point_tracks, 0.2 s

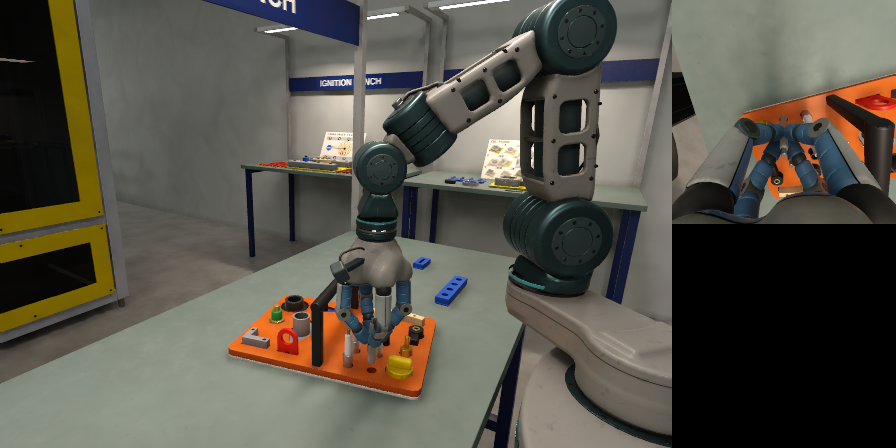R 58 172 631, -1 96 26, -18 -26 95, 5, tips 0 -12 157, 12 0 157, 0 12 157, -13 0 157. Base. Camera 413, 1 -97 -26
0: (374.2, 260.2, 0.600)
1: (373.7, 336.0, 0.619)
2: (369.4, 327.7, 0.643)
3: (0.000, -0.012, 0.157)
4: (0.012, 0.000, 0.157)
5: (0.000, 0.012, 0.157)
6: (-0.013, 0.000, 0.157)
base: (0.000, 0.000, 0.000)

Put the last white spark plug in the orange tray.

0: (374.1, 261.1, 0.600)
1: (373.2, 335.9, 0.622)
2: (369.8, 329.4, 0.641)
3: (0.000, -0.003, 0.152)
4: (-0.003, 0.001, 0.148)
5: (-0.002, -0.004, 0.148)
6: (0.003, 0.001, 0.148)
